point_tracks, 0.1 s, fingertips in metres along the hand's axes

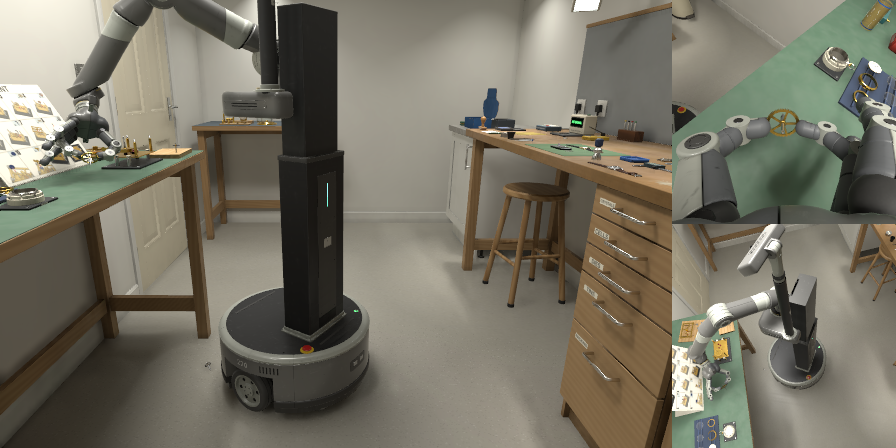R -695 -188 1223, 32 81 -49, -82 -3 -57, 30, tips 0 -29 158, 30 101 173, 0 25 160, -30 104 172. Base. Camera 1130, 0 -96 -30
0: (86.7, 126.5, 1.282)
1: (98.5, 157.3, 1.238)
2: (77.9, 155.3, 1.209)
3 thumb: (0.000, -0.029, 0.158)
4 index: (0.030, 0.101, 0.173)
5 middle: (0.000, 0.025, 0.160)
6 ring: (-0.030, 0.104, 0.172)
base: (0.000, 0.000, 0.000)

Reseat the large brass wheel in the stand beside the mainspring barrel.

0: (87.3, 126.3, 1.283)
1: (95.5, 157.0, 1.233)
2: (80.9, 155.6, 1.213)
3 thumb: (0.000, -0.026, 0.157)
4 index: (0.030, 0.100, 0.173)
5 middle: (0.000, 0.020, 0.159)
6 ring: (-0.030, 0.104, 0.173)
